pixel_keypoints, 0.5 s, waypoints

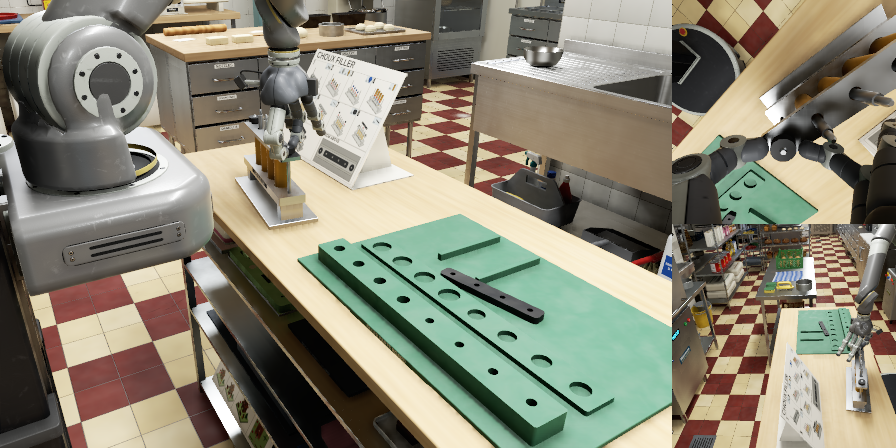R -97 -146 1168, 0 89 46, 29 -44 85, 33, tips 0 -29 158, 30 118 163, 0 27 161, -30 122 160. Base. Camera 1375, 0 -90 -44

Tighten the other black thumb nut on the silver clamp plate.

R449303501448396503455385497t500505500i500506494m500495500r500504497 B500500500
